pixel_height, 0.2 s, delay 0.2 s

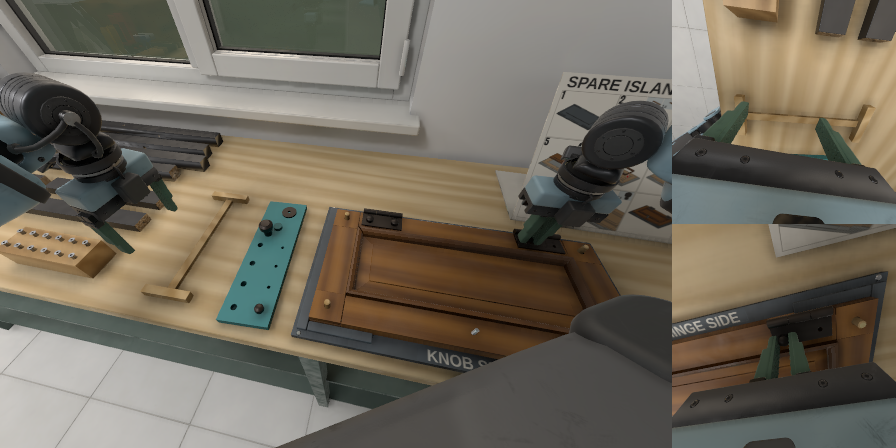R 376 380 303, 0 100 -1, 98 0 -19, 14. L -339 344 302, 0 100 1, 31 0 95, 95. Base. Head -17 49. Camera 438, 0 75 66, 100 0 0

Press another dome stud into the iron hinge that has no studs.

R528238050500500500486 L148223094 B500500500
